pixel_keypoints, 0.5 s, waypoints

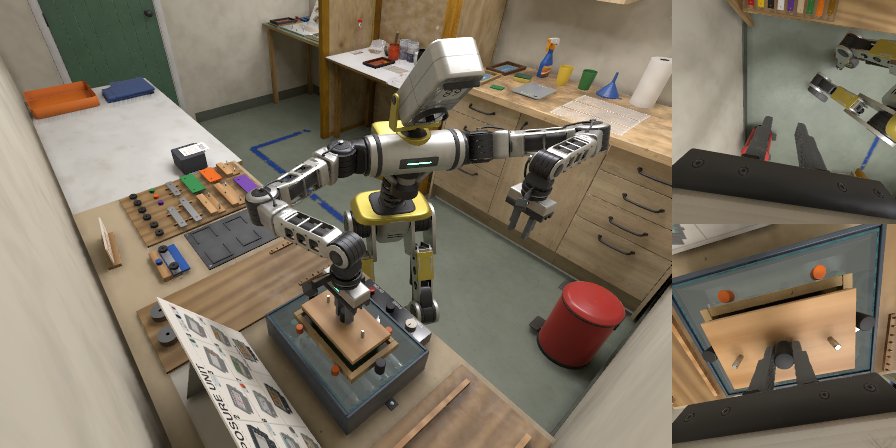R 20 213 903, -1 77 64, -63 -50 60, 23. L 508 17 1066, -2 77 63, -53 -54 65, 32. Base. Camera 888, 1 -77 -64

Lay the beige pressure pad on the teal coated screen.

R508587497511641506503627499 L695455500 B500500500
